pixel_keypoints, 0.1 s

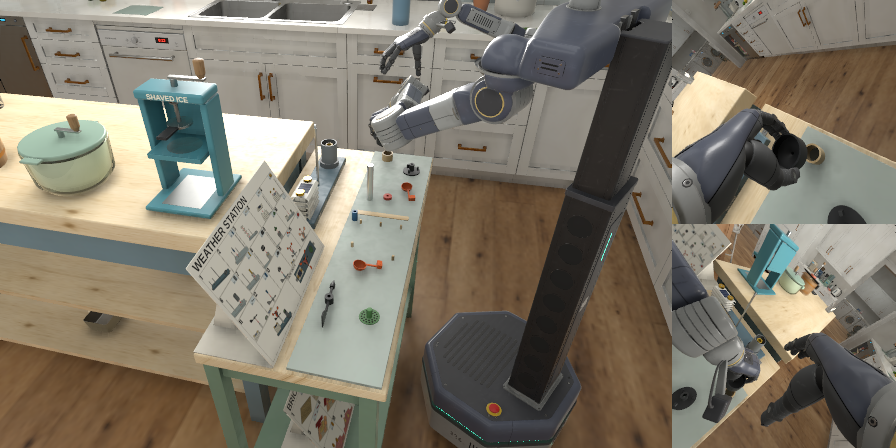R 212 -494 1610, -15 81 57, -97 0 -25, 96, tips 15 -12 123, 21 106 124, 4 106 125, -13 107 122, -28 104 102. L 168 -296 1707, 2 79 61, 71 42 -57, 51, tips 15 -14 124, 24 -80 125, 7 -80 125, -10 -41 57, -22 -41 52. Base. Camera 1705, -2 -80 -61

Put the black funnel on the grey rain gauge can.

R573215500581273500547269500 L541312471546367475534359470t501483498i499510499m500509498r500500500l500500500 B500500500
